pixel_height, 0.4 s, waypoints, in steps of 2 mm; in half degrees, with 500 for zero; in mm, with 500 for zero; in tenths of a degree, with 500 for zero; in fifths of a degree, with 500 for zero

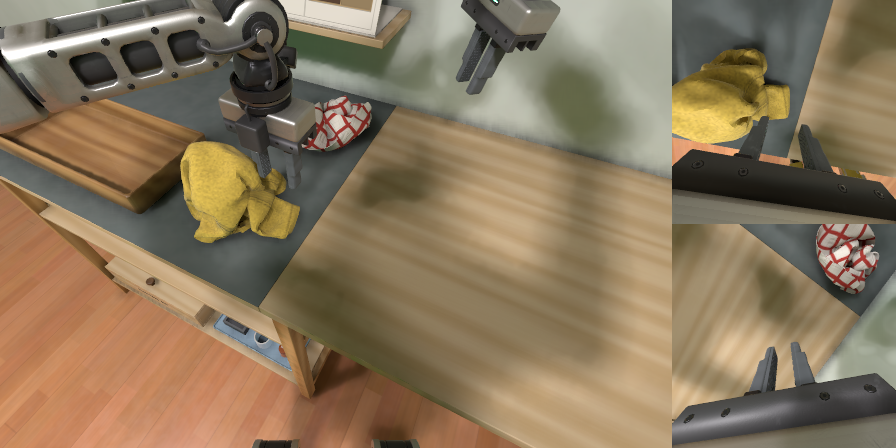R 199 249 467, -11 99 9, -32 -12 94, 20. L -84 338 360, 0 100 2, 89 1 -46, 42. Base. Head 0 52. Camera 1262, 0 79 62, 100 0 0

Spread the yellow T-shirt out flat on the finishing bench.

R470078506 L276183449498481499500 E500500
